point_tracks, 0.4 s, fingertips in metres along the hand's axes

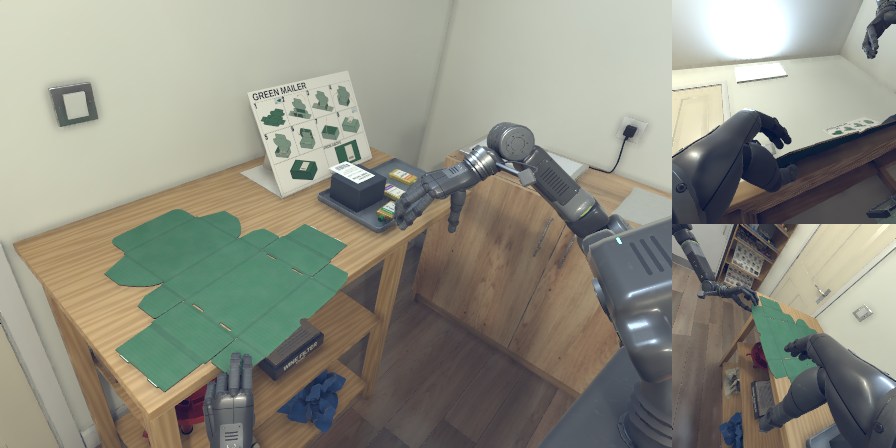R 185 3 891, -27 82 50, -93 -8 -37, 96, tips 15 -12 123, 21 106 124, 4 106 125, -13 107 122, -28 104 102. L -166 258 781, -16 -48 86, -7 88 47, 31, tips 15 -24 124, 24 -70 125, 6 -70 125, -10 -40 63, -21 -39 57. Base. Camera 1531, 9 -82 -56
0: (451.3, 172.0, 0.831)
1: (451.0, 226.6, 0.913)
2: (402.0, 222.0, 0.870)
3 thumb: (0.015, -0.012, 0.123)
4 index: (0.021, 0.106, 0.124)
5 middle: (0.004, 0.106, 0.125)
6 ring: (-0.013, 0.107, 0.122)
7 little: (-0.028, 0.104, 0.102)
10: (239.0, 429.5, 0.677)
11: (241.1, 379.9, 0.793)
12: (240.3, 358.9, 0.768)
13 thumb: (0.015, -0.024, 0.124)
14 index: (0.024, -0.070, 0.125)
15 middle: (0.006, -0.070, 0.125)
16 ring: (-0.010, -0.040, 0.063)
17 little: (-0.021, -0.039, 0.057)
base: (0.000, 0.000, 0.000)

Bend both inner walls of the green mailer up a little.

0: (451.3, 172.0, 0.831)
1: (451.1, 226.6, 0.913)
2: (402.1, 222.1, 0.870)
10: (239.4, 433.9, 0.671)
11: (241.4, 383.4, 0.787)
12: (240.6, 362.2, 0.763)
13 thumb: (0.015, -0.023, 0.124)
15 middle: (0.006, -0.071, 0.125)
16 ring: (-0.010, -0.040, 0.066)
17 little: (-0.021, -0.039, 0.059)
